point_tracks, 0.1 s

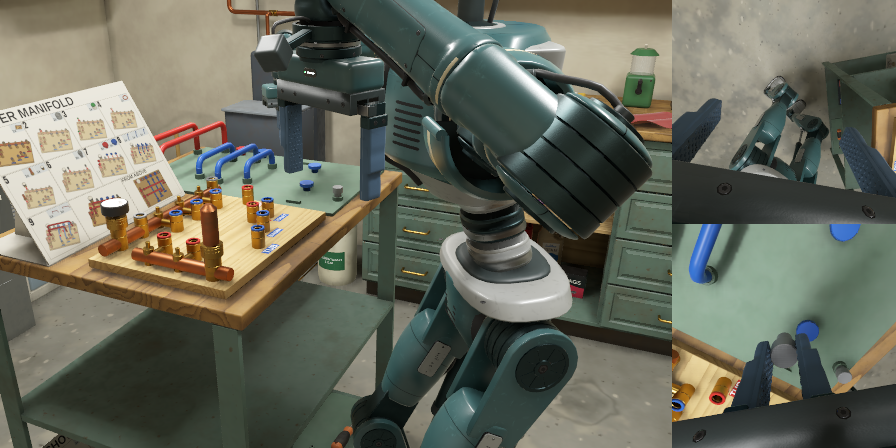R -111 -212 1544, 1 92 38, 93 -15 34, 22. L -7 -53 680, 0 93 38, -67 -28 69, 110. Base. Camera 1399, 0 -92 -39
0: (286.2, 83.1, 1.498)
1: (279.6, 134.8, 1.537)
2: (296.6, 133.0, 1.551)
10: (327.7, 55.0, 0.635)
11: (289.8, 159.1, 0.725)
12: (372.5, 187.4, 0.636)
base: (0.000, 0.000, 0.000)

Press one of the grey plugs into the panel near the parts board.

0: (266.1, 85.4, 1.473)
1: (261.9, 137.7, 1.514)
2: (275.1, 136.3, 1.525)
10: (327.7, 55.1, 0.635)
11: (289.9, 159.3, 0.725)
12: (372.6, 187.6, 0.635)
